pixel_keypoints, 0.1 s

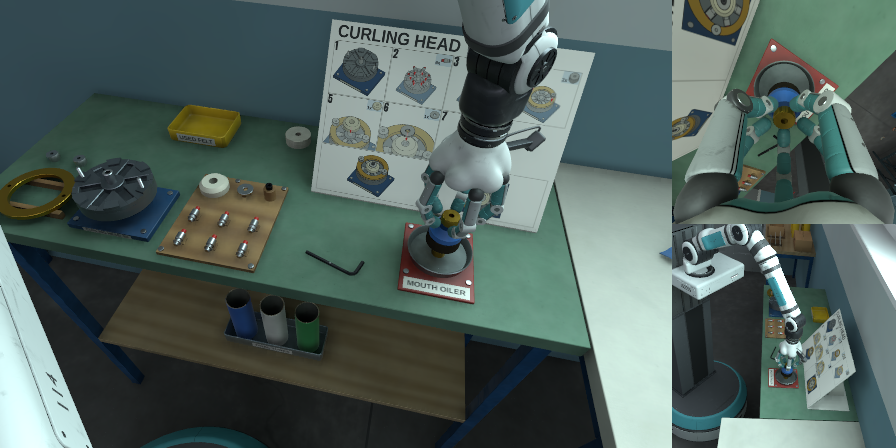R 174 -13 608, -4 66 75, -56 61 -57, 34, tips 0 -25 146, 24 -8 146, 15 20 147, -15 20 147, -24 -8 146. Base. Camera 542, 3 -66 -75

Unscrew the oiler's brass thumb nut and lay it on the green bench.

R636393500618472498606501502t500502500i498500500m498497500r502498500l502500500
